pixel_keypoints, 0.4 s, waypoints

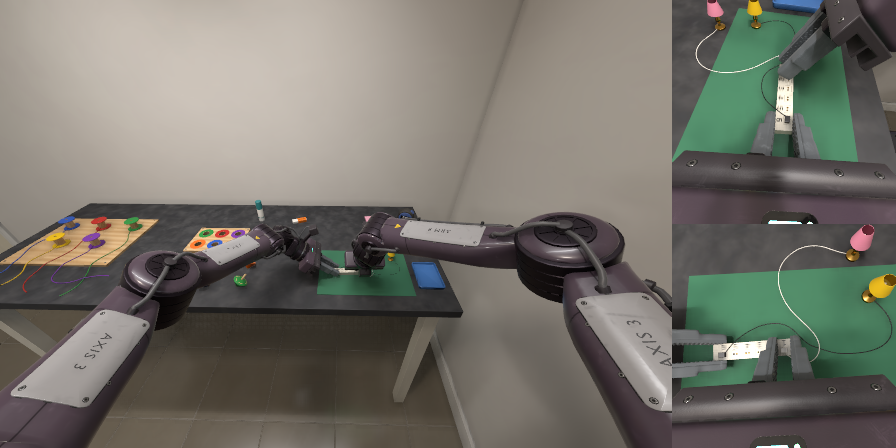R 79 140 758, -1 37 93, 100 -1 2, 14. L -4 149 765, 79 50 36, 1 57 -82, 19. Camera 579, 0 -82 -57

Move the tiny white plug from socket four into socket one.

R528547491 L467541499498575490498557508
